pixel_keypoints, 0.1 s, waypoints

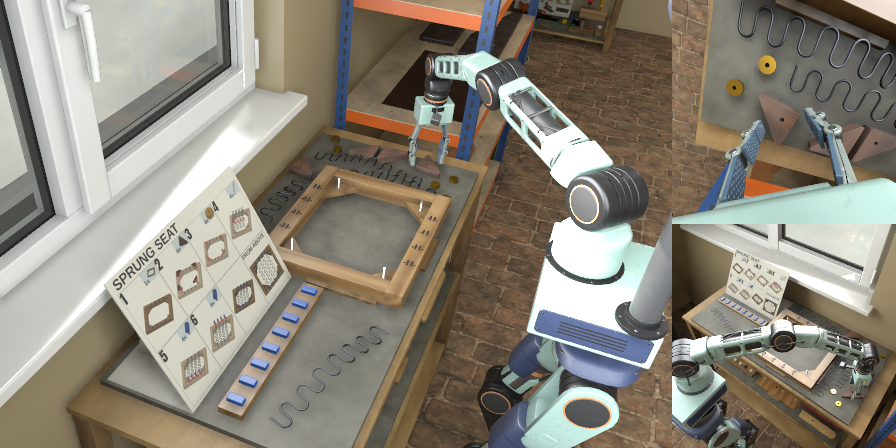R 260 -192 1951, -5 79 61, -98 8 -19, 72. Base. Camera 1070, 5 -80 -60

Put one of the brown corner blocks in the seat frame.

R594349503604402503574405503 B499500500
